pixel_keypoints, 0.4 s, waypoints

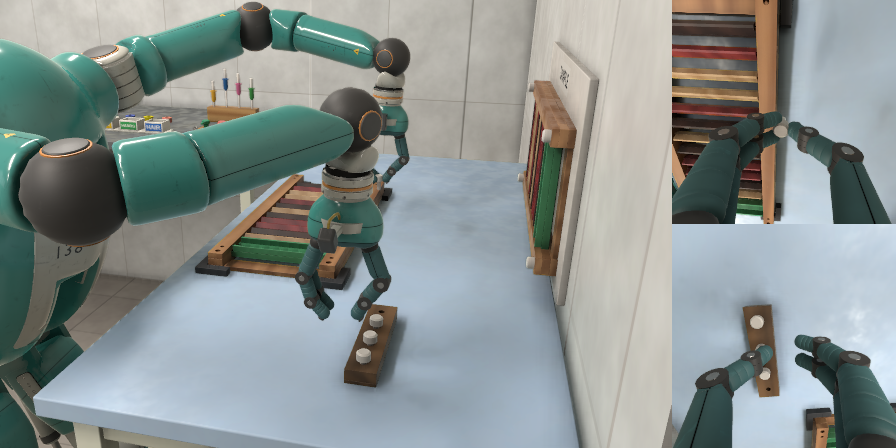R 7 102 798, -4 93 36, -97 -12 21, 24, tips 0 -21 146, 12 20 147, -12 20 147. L 91 -99 1300, -6 93 36, 97 14 -20, 5, tips 0 12 144, 12 -10 146, -12 -11 146. Base. Camera 458, 1 -94 -35

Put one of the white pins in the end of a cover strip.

R531487509541623509510616508t500500500i500500501m500500500 L548325584547406582538405581t500475485i500520490m500521490 B500500500
